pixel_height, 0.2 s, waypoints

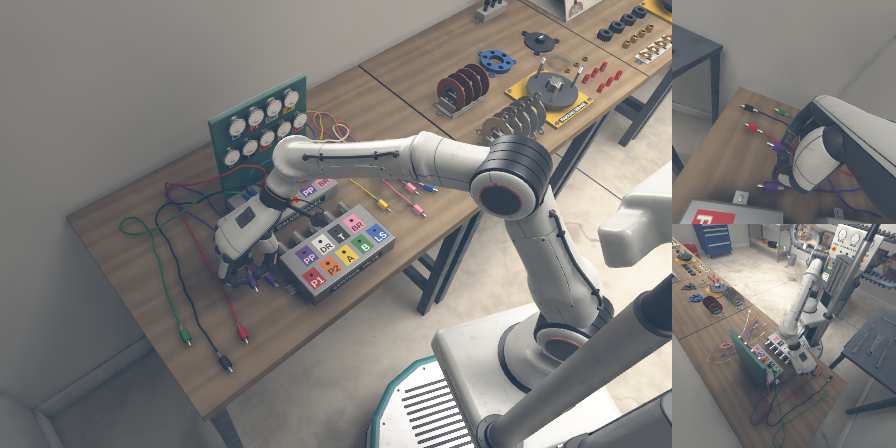R -139 995 543, 3 98 -20, -88 -7 -48, 1, tips 24 50 155, 26 79 157, 9 64 88, -14 60 79, -31 60 71. Base. Camera 1059, 4 82 57, 100 -5 0

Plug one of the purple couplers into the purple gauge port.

R253262097521490520499t502519490i503482489m500501500r500501500l501499500 B500500500
